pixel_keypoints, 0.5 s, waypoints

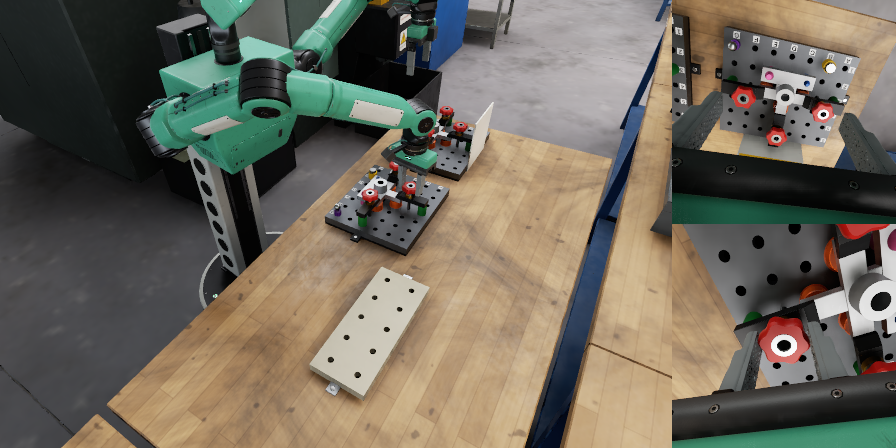R 201 -100 1160, 4 73 68, -74 -43 51, 44. L 253 -492 1321, 3 74 67, 51 -59 62, 110. Base. Camera 824, -4 -74 -67

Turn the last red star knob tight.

R577386499580450499566436500 L585199500 B500500500
